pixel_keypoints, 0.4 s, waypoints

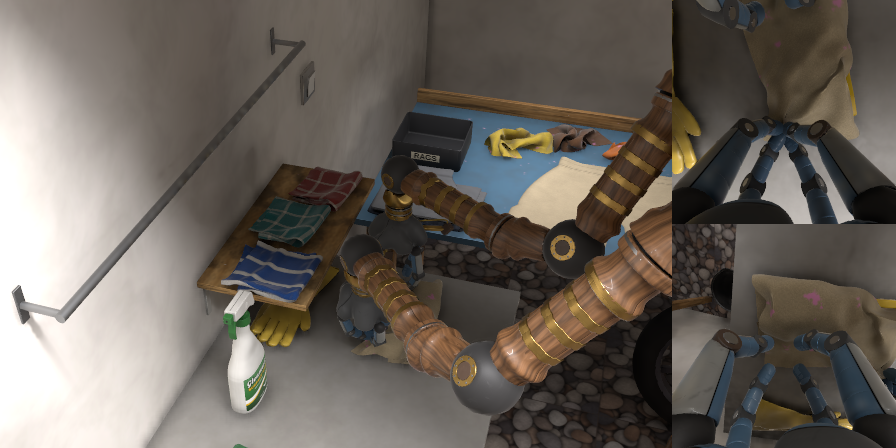R 139 122 1933, 1 81 59, -76 39 -52, 47, tips 0 -33 179, 33 0 179, 0 33 179, -33 0 179. L 79 235 1792, 11 62 78, 93 -34 15, 0, tips 0 10 178, 13 0 178, 2 -6 176, -9 0 178. Base. Camera 2206, -1 -81 -59

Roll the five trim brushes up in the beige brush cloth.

R558517501567571500547586502t500500500i501499500m500500500r500500500 L531616500t500477484i466500475m498527479r533501475
